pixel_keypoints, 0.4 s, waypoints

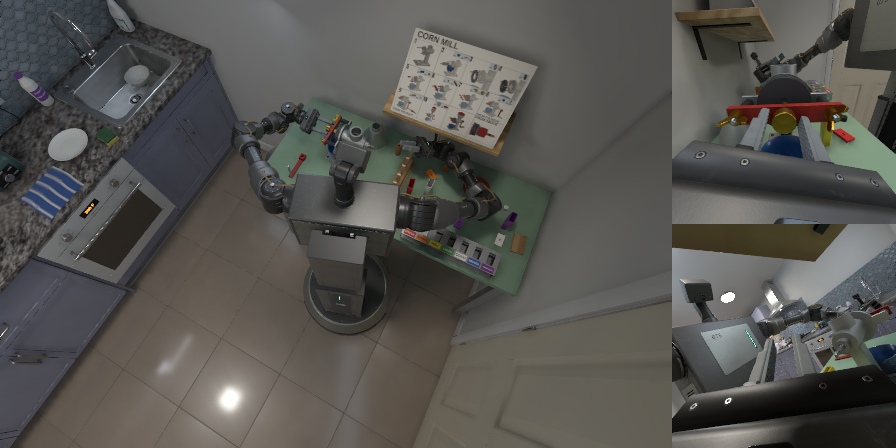R 289 -333 1470, -93 -4 -36, -23 -70 67, 24. L -39 -446 1616, 88 42 -22, -44 90 -6, 41. Base. Camera 1489, -5 -38 -92

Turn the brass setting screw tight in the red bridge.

R590386499569386500565377500 L469342500488358485494354514 B500500500
